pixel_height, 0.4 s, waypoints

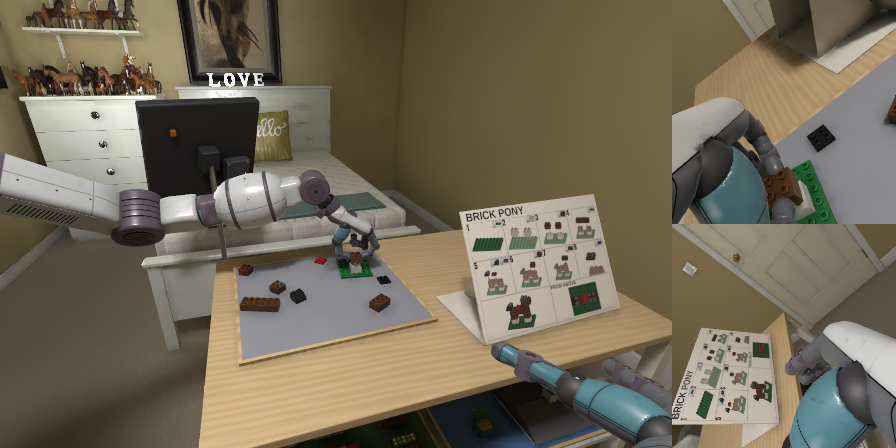R 251 289 273, -15 24 96, 95 31 7, 119, tips 21 -14 152, 30 130 154, 6 130 155. L 58 486 869, 1 100 0, -98 1 -18, 13, tips 24 -34 133, 27 -80 136, 9 -56 78. Base. Camera 541, 0 40 92, 100 0 0

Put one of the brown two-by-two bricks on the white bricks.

R564367252t500500500m500500500 L354258052500500500487t501485494i502516493m500501501
